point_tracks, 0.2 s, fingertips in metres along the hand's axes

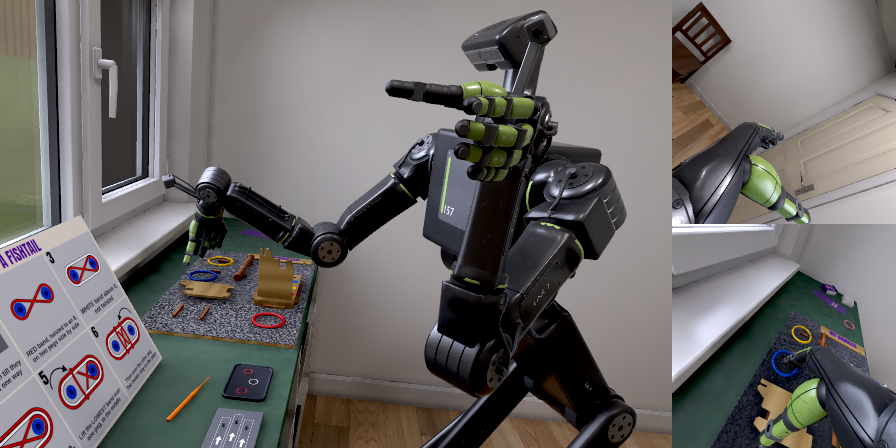R -347 78 1267, -34 93 13, 0 -14 99, 96, tips 15 -10 124, 23 103 125, 6 103 126, -10 40 66, -21 39 59. L 81 -103 435, -90 -5 -44, -39 -38 84, 96, tips 15 12 123, 21 -106 124, 4 -106 125, -13 -107 122, -28 -104 102. Base. Camera 515, 10 -97 -24
0: (207.4, 209.0, 1.251)
1: (185.6, 260.1, 1.209)
2: (198.7, 250.4, 1.324)
3 thumb: (0.015, -0.010, 0.124)
4 index: (0.023, 0.103, 0.125)
5 middle: (0.006, 0.103, 0.126)
6 ring: (-0.010, 0.040, 0.066)
7 little: (-0.021, 0.039, 0.059)
10: (536.4, 119.4, 0.487)
11: (397.8, 88.4, 0.483)
12: (474.0, 114.0, 0.386)
13 thumb: (0.015, 0.012, 0.123)
14 index: (0.021, -0.106, 0.124)
15 middle: (0.004, -0.106, 0.125)
16 ring: (-0.013, -0.107, 0.122)
17 little: (-0.028, -0.104, 0.102)
base: (0.000, 0.000, 0.000)

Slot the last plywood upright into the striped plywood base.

0: (205.6, 221.4, 1.240)
1: (191.0, 276.0, 1.210)
2: (203.4, 261.2, 1.323)
3 thumb: (0.015, -0.009, 0.124)
10: (536.4, 119.6, 0.487)
11: (397.8, 88.5, 0.483)
12: (473.9, 114.1, 0.386)
